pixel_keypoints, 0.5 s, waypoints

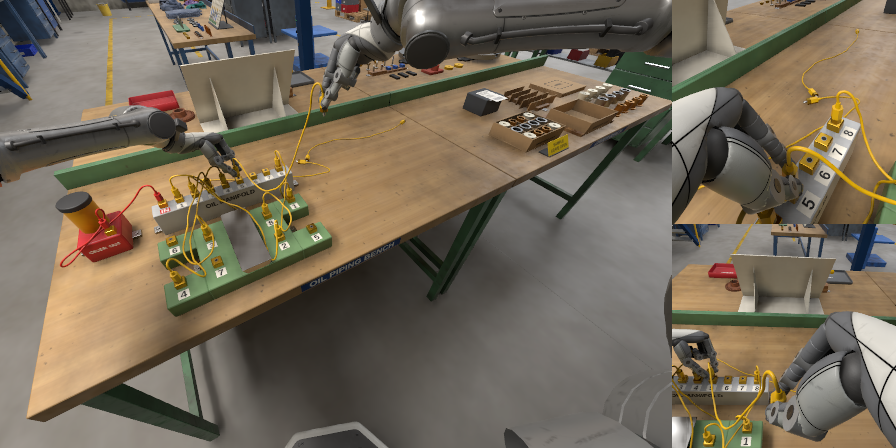R -21 -240 505, -50 68 54, -23 -70 67, 1, tips 16 38 134, 17 62 136, 7 49 68, -11 47 60. L -282 -150 730, 50 65 57, -15 71 -69, 0, tips 17 -39 135, 19 -63 137, 7 -49 68, -11 -46 60. Base. Head -9 46. Camera 536, 0 -69 -72

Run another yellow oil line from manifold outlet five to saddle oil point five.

R523212500489314504487309496t510521493i504480492m500500500r500500499 L364366504397422507399418499t511470487i505531485m500501500r500499500 B499500501
